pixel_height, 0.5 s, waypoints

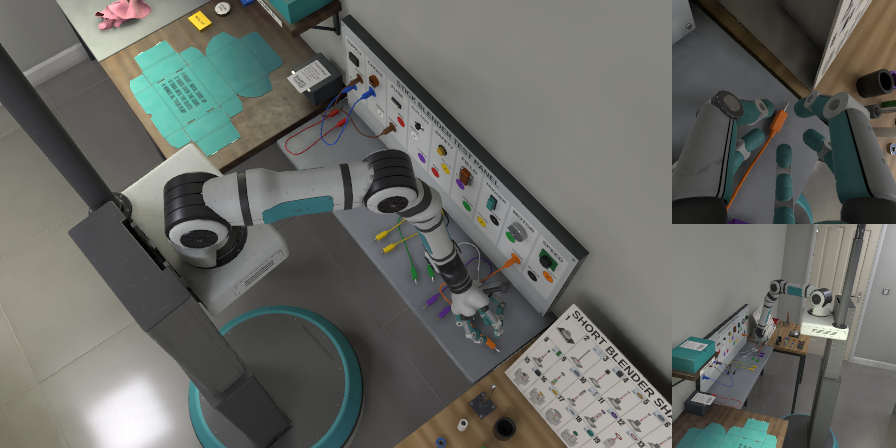R 267 1629 520, 47 73 -50, -85 20 -49, 44, tips 0 -30 147, 29 -9 147, 17 24 146, -18 24 147, -29 -10 147. Base. Camera 1692, -6 89 45, 100 7 0

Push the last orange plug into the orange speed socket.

R489334050500500500501t500500499i500500500m500500500r500501500l500500500 B500499500
